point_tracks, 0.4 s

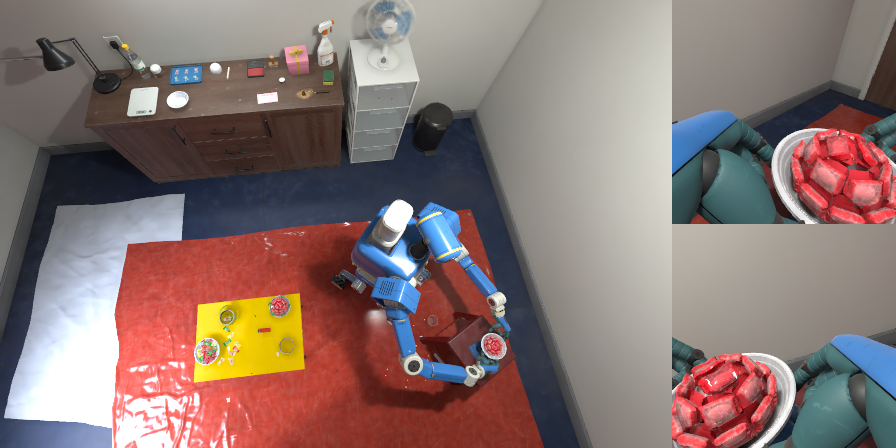R 830 708 1593, 36 -41 84, 88 45 -16, 32, tips 15 15 124, 15 80 125, 6 44 72. L 878 626 1624, -37 85 37, -88 -45 16, 32, tips 15 -14 124, 15 -79 125, 6 -44 73. Base. Camera 1821, 0 -35 -94
0: (489.9, 372.2, 1.492)
1: (483.6, 351.2, 1.597)
2: (492.9, 356.2, 1.588)
3: (0.015, 0.015, 0.124)
4: (0.015, 0.080, 0.125)
5: (0.006, 0.044, 0.072)
10: (506.8, 320.5, 1.579)
11: (489.5, 333.9, 1.628)
12: (498.6, 338.8, 1.619)
13: (0.015, -0.014, 0.124)
14: (0.015, -0.079, 0.125)
15: (0.006, -0.044, 0.073)
base: (0.000, 0.000, 0.000)

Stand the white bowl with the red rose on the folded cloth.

0: (487.2, 377.6, 1.518)
1: (480.8, 356.6, 1.623)
2: (489.8, 361.2, 1.615)
3: (0.016, 0.015, 0.124)
4: (0.015, 0.079, 0.125)
10: (502.2, 325.7, 1.606)
11: (486.0, 339.3, 1.653)
12: (494.9, 343.7, 1.646)
